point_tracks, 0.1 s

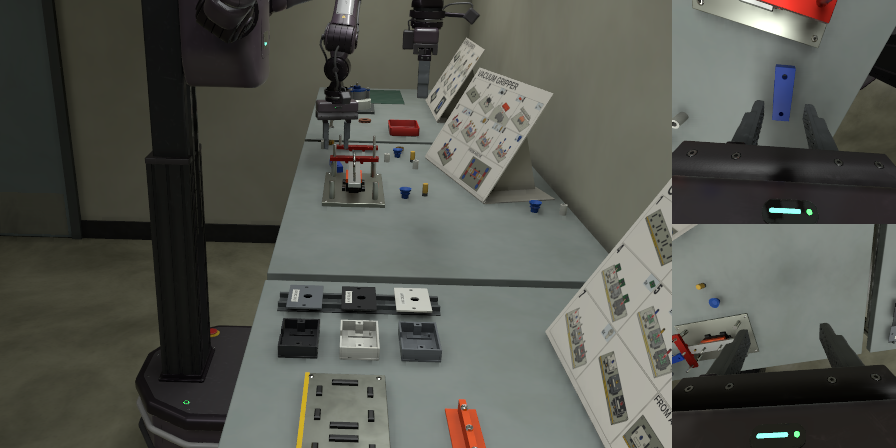R 176 -275 1382, -2 93 36, -12 35 -93, 79. L 0 -220 1889, -2 94 35, -99 4 -16, 44. Base. Camera 1390, 2 -93 -36
0: (425.6, 26.0, 1.339)
1: (421.6, 83.4, 1.428)
2: (421.7, 91.6, 1.336)
10: (336.0, 100.3, 1.846)
11: (323.7, 143.8, 1.884)
12: (346.5, 143.3, 1.894)
base: (0.000, 0.000, 0.000)

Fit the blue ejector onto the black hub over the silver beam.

10: (336.1, 103.6, 1.851)
11: (323.7, 147.0, 1.888)
12: (346.5, 146.5, 1.898)
